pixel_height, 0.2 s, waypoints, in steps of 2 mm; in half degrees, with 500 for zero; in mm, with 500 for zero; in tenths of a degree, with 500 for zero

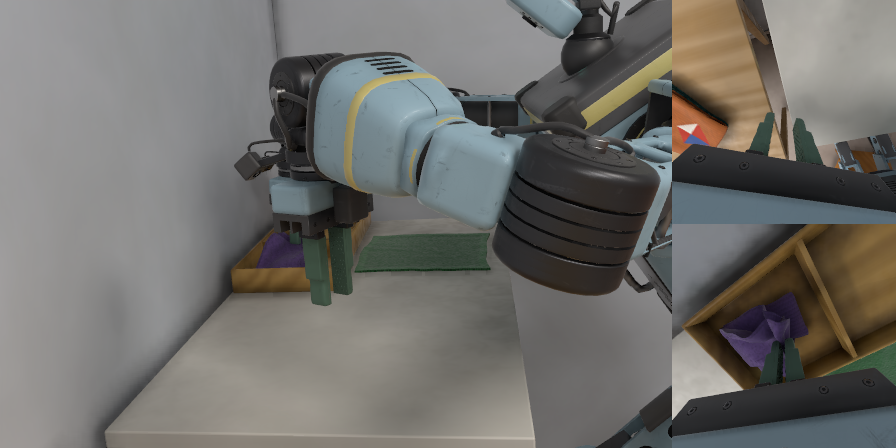R -104 354 1378, -6 100 2, 50 1 87, 6. L -26 252 751, 0 100 0, 60 0 80, 28. Base. Camera 1206, -2 24 97, 100 8 0

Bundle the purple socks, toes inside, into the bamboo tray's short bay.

R300243416498508494498 L331287477 B500500500
